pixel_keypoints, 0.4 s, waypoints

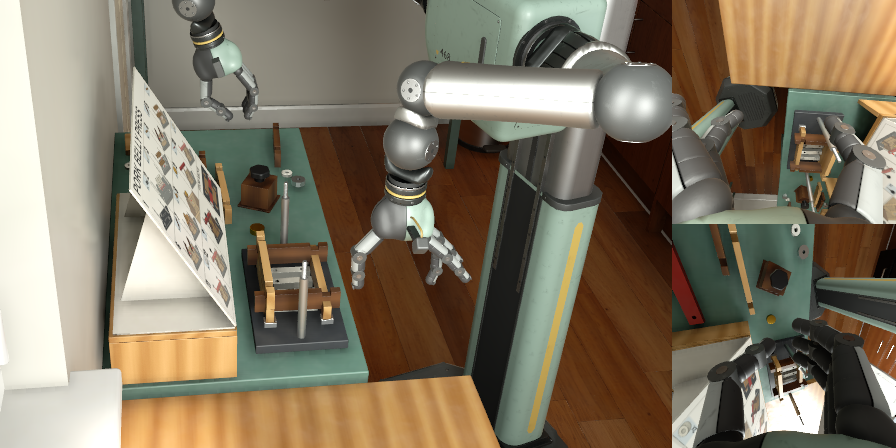R -191 -220 1825, 27 77 58, 94 -33 0, 19, tips 0 -19 145, 23 18 146, 0 18 146, -23 17 147. L 91 81 1446, -6 83 55, -98 4 -17, 96, tips 0 58 145, 23 -102 129, 0 -56 147, -23 -102 129. Base. Camera 1078, 6 -83 -55

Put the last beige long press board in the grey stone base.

R361263537376345536396331536t500500500i500500500m500500500r500501500 L566480500519582499596576500t500501500i500500500m500500500r500500500 B500500500
